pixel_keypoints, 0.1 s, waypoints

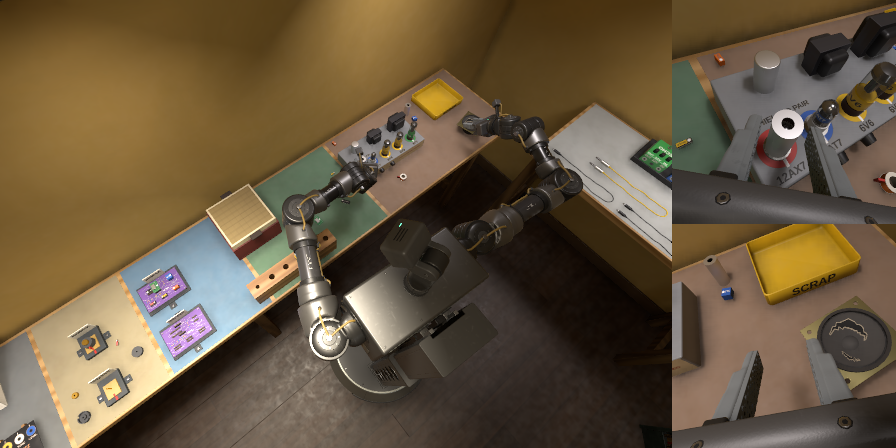R 574 -430 1463, -37 -33 87, 88 -43 21, 41. L 106 -252 1397, 4 -48 88, 100 5 -2, 41. Base. Camera 1279, 1 -42 -91

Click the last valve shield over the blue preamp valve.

R630341525605341523616334523 L515427442522411446506410447 B500500500
